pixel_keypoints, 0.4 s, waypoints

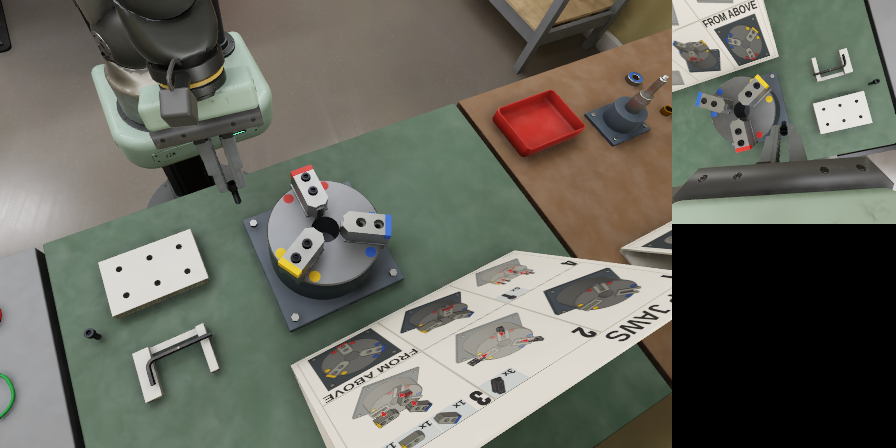R -128 -55 484, 9 68 73, -96 26 -12, 11. Base. Camera 618, 9 -44 -89

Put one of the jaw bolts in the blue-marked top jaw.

R523352471521449515505454515 B500500500
